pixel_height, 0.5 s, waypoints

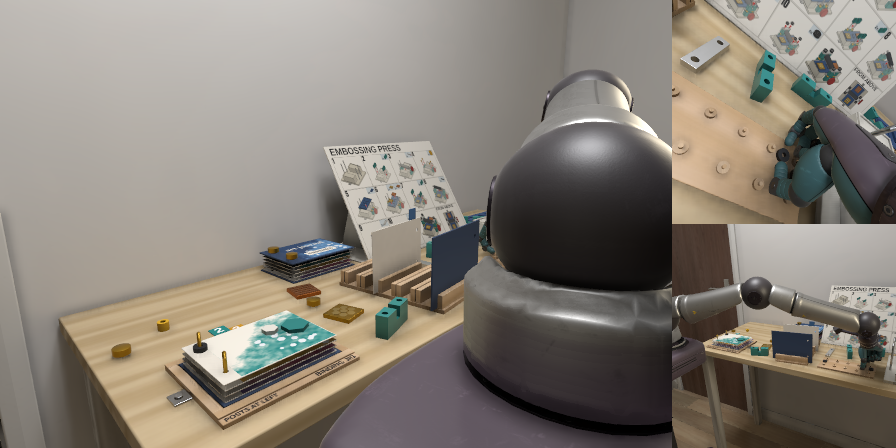R 371 292 951, -1 100 0, -64 0 77, 12, tips 17 28 107, 17 67 108, 6 43 74, -10 40 66, -21 39 59. Base. Camera 298, -1 21 98, 100 3 0

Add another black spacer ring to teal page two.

R499256006500500500493t501505499i500494500m500500500r500500499l499500500 B500500500
